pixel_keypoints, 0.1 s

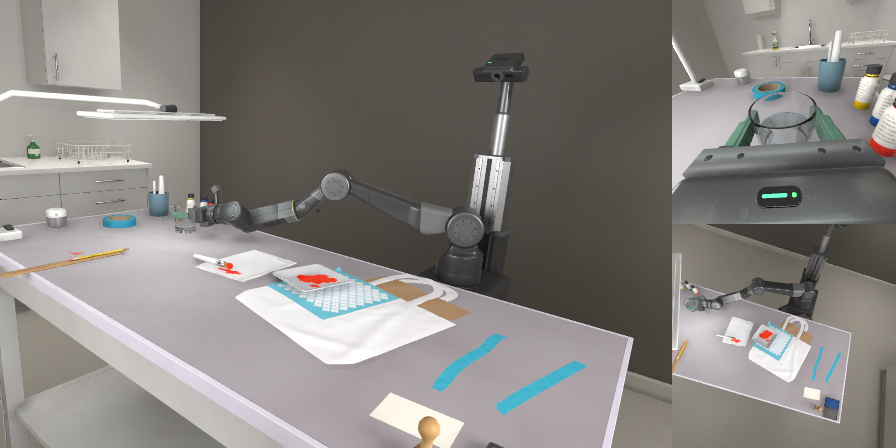R -551 -40 1638, -93 -4 36, 36 -19 91, 76. Camera 450, 7 -97 -23

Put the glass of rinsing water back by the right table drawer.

R375484500340485503355480497
